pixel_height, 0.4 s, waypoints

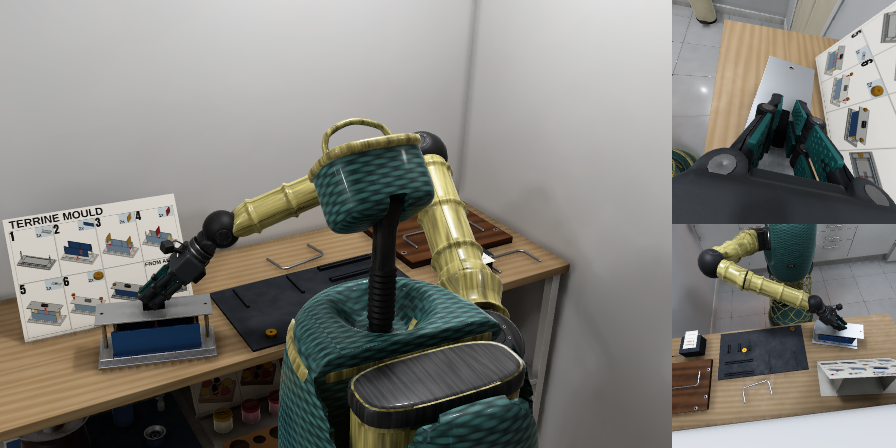R -413 924 1546, -72 68 -15, -21 -1 98, 16. Base. Camera 1073, 1 43 90, 100 -1 0

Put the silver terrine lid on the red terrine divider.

R151298142499499500484 B500500500
